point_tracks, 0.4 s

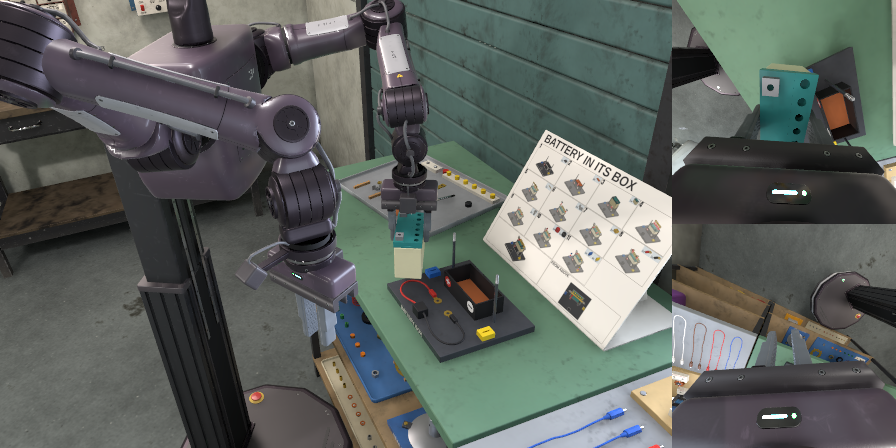R -23 142 766, 8 84 53, -75 -30 59, 21. L 156 22 1210, 7 85 52, 98 3 -20, 58. Base. Camera 814, -8 -85 -52
0: (308.7, 256.3, 0.703)
1: (329.4, 335.5, 0.754)
2: (307.0, 323.1, 0.778)
10: (408.4, 183.2, 1.148)
11: (427.5, 234.2, 1.203)
12: (390.5, 232.8, 1.218)
base: (0.000, 0.000, 0.000)

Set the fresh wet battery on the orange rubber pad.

0: (308.4, 256.3, 0.703)
1: (329.0, 335.5, 0.754)
2: (306.7, 323.1, 0.778)
10: (424.4, 192.0, 1.102)
11: (440.6, 242.0, 1.166)
12: (407.6, 245.5, 1.164)
